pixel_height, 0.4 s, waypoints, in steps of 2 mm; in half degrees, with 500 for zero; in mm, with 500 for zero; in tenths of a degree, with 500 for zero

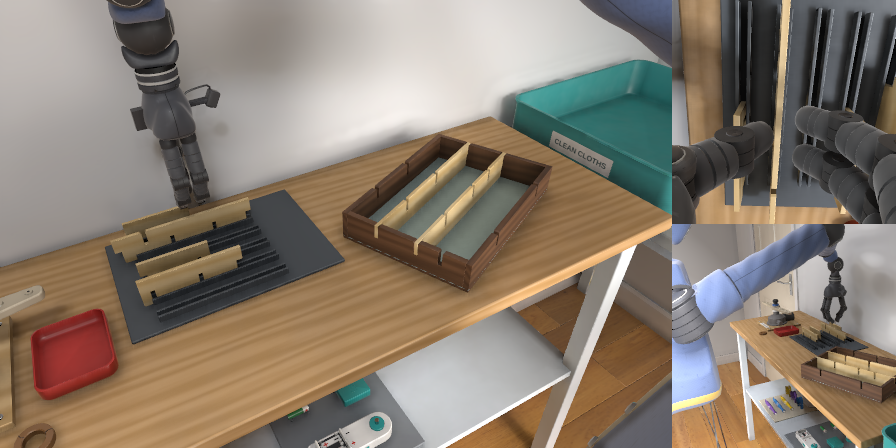R -266 465 713, 2 100 -4, 49 -5 -87, 14, tips 0 -19 177, 15 17 178, -15 17 178. Base. Camera 1425, -2 61 79, 100 4 0

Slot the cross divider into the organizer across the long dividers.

R183194475501500500500t500500500i500500500m500500500 B500500500
